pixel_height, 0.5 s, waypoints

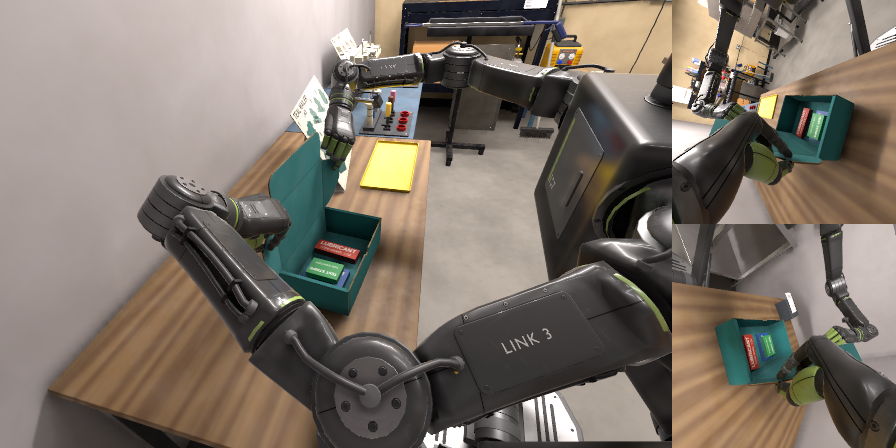R -26 395 719, -38 91 -17, 24 -8 -97, 0, tips 13 38 123, 17 51 124, 6 44 67, -10 40 59, -21 40 54. L -141 391 423, -18 91 38, -83 7 -56, 0, tips 13 -34 124, 17 -47 123, 6 -44 65, -9 -40 58, -21 -40 53. Base. Camera 592, -3 63 77, 100 5 0

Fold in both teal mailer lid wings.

R338170198500530500500t506521492i502488495m500501496r499501498l500501498 L287237201502470499500t509478492i502512494m500499498r499498498l500498498 B500500500
